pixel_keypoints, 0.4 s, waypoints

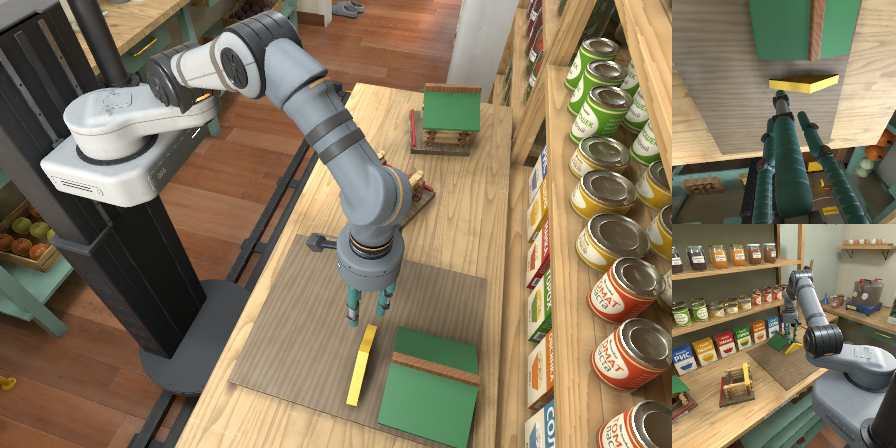R 51 154 766, 0 64 77, 38 71 -60, 45. Base. Camera 814, -1 -65 -76

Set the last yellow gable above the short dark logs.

R528630486520653489529703485
